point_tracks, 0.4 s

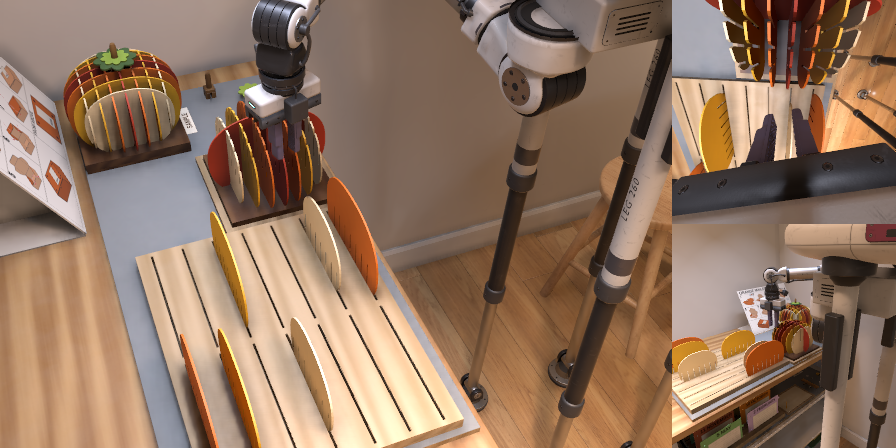R -81 -124 1321, 0 72 69, 79 -42 44, 21. Base. Camera 1016, 1 -72 -69
0: (281.6, 83.4, 1.238)
1: (274.3, 150.8, 1.312)
2: (295.3, 141.1, 1.330)
base: (0.000, 0.000, 0.000)

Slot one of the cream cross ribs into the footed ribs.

0: (298.3, 100.7, 1.238)
1: (287.4, 165.6, 1.315)
2: (313.0, 159.0, 1.327)
